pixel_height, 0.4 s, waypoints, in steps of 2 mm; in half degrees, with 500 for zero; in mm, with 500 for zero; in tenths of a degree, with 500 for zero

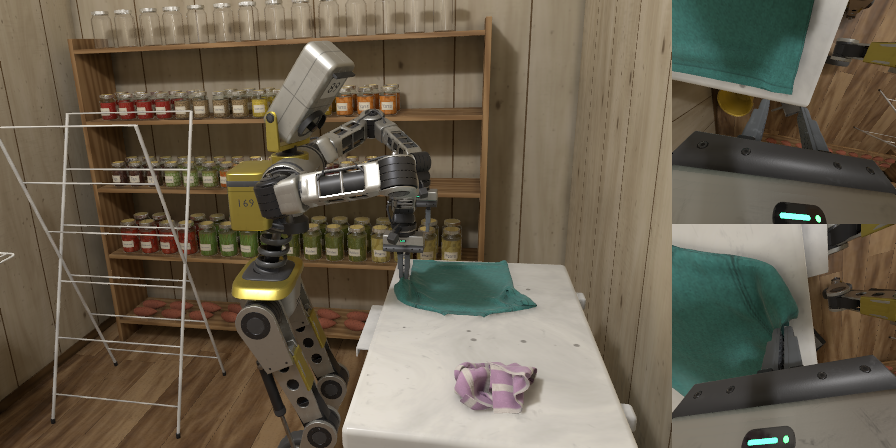R 164 628 1512, 0 100 0, -97 0 22, 4. L 237 564 1732, 0 100 -1, -97 0 22, 40. Base. Camera 1535, -1 30 95, 100 4 0

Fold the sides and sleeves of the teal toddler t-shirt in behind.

R407264466500500500501 L418227485 B500500500
